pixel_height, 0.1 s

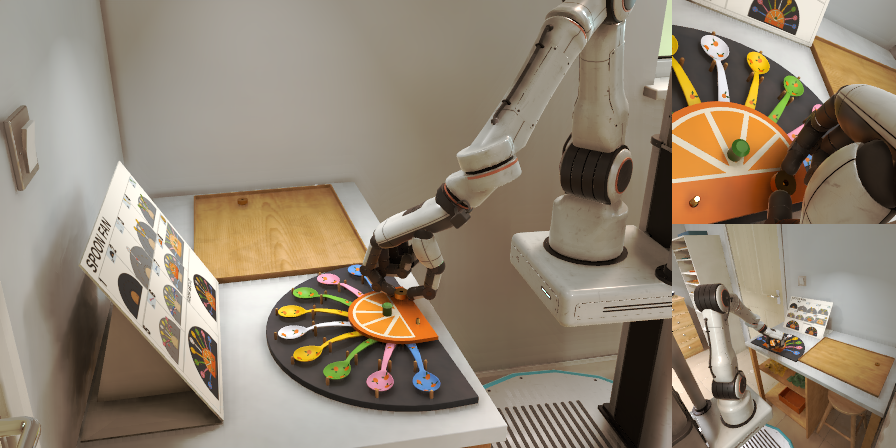R 103 596 1060, 0 100 -1, -92 0 40, 8, tips 24 45 155, 25 86 156, 9 62 99, -14 57 88, -30 57 79. Base. Camera 627, -1 39 92, 100 2 0

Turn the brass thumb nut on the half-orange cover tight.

R400297030501551500492t501506498i501495498m500500496r500501496l500501497 B500500500
